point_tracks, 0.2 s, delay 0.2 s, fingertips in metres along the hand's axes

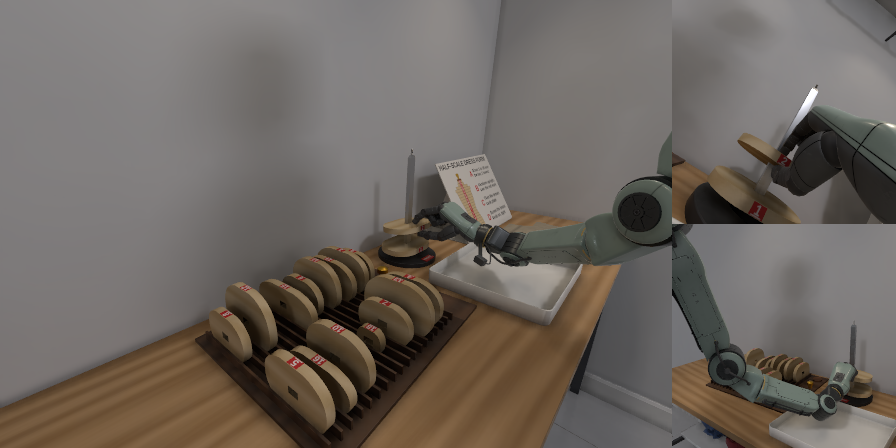R 254 9 934, -65 25 72, -34 -94 2, 7, tips 21 39 147, 21 77 150, 8 54 76, -13 52 67. Camera 416, -2 -95 -31
0: (456.4, 215.5, 0.848)
1: (420.9, 230.3, 0.934)
2: (417.8, 221.7, 0.934)
3 thumb: (0.021, 0.039, 0.147)
4 index: (0.021, 0.077, 0.150)
5 middle: (0.008, 0.054, 0.076)
6 ring: (-0.013, 0.052, 0.067)

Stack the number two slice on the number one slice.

0: (461.5, 216.5, 0.839)
1: (425.1, 231.3, 0.925)
2: (422.0, 222.7, 0.925)
3 thumb: (0.021, 0.039, 0.148)
6 ring: (-0.013, 0.051, 0.068)
